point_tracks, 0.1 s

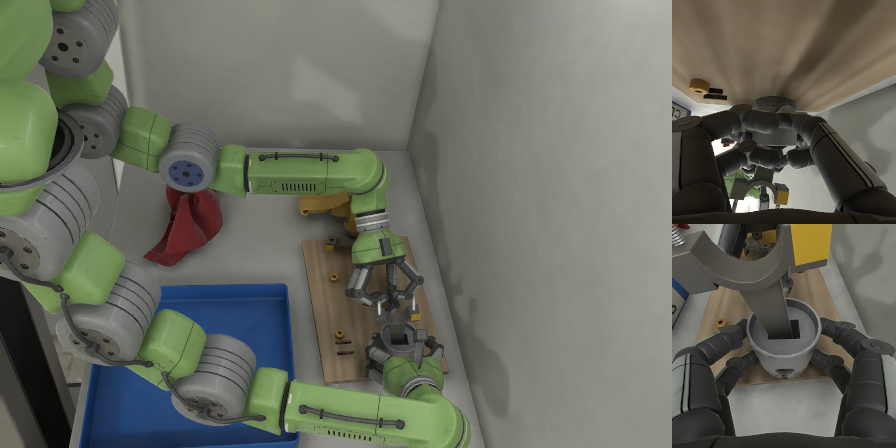R 107 214 1160, -12 -25 96, 99 2 13, 60, tips 19 -38 146, 18 38 146, -18 35 145, -18 -35 145. L 96 159 1215, 18 98 0, 93 -17 31, 0, tips 0 -4 142, 18 -11 108, -18 -11 108, -18 11 109. Base. Camera 1011, 10 -70 -71
0: (413.5, 381.3, 1.044)
1: (374.4, 347.9, 1.155)
2: (420.4, 347.9, 1.165)
3: (0.019, -0.038, 0.146)
4: (0.018, 0.038, 0.146)
5: (-0.018, 0.035, 0.145)
6: (-0.018, -0.035, 0.145)
10: (376.1, 245.9, 1.215)
11: (393.4, 310.5, 1.218)
12: (383.3, 312.9, 1.211)
13: (0.000, -0.004, 0.142)
14: (0.018, -0.011, 0.108)
15: (-0.018, -0.011, 0.108)
16: (-0.018, 0.011, 0.109)
base: (0.000, 0.000, 0.000)

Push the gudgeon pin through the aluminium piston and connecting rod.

0: (413.0, 379.8, 1.048)
1: (378.0, 346.6, 1.158)
2: (415.3, 346.3, 1.167)
3: (0.019, -0.009, 0.139)
4: (0.018, -0.002, 0.132)
5: (-0.018, -0.004, 0.132)
6: (-0.018, 0.005, 0.132)
10: (377.3, 250.0, 1.209)
11: (395.0, 314.9, 1.212)
12: (384.3, 317.4, 1.205)
13: (-0.007, 0.010, 0.145)
14: (0.018, -0.012, 0.109)
base: (0.000, 0.000, -0.001)
